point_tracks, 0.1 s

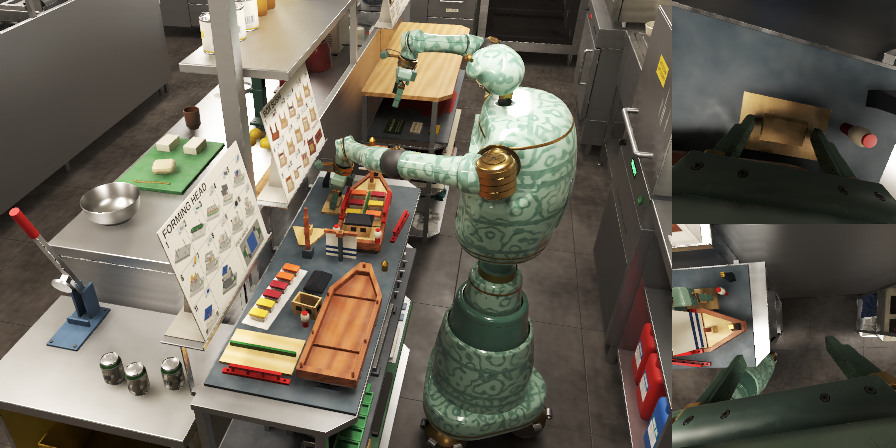R 216 -459 2251, -24 79 57, 8 -57 82, 110. L 0 -85 2179, -17 78 60, 24 -56 79, 78. Base. Camera 2081, -2 -82 -57
0: (404.8, 65.0, 2.183)
1: (394.7, 103.4, 2.198)
2: (394.8, 88.9, 2.305)
10: (341.1, 170.2, 2.107)
11: (338.4, 191.4, 2.218)
12: (331.6, 206.2, 2.140)
base: (0.000, 0.000, 0.000)

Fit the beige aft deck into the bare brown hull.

0: (404.8, 65.1, 2.183)
1: (394.8, 103.4, 2.198)
2: (394.8, 88.9, 2.305)
10: (341.2, 170.1, 2.107)
11: (337.1, 194.3, 2.202)
12: (333.1, 203.0, 2.156)
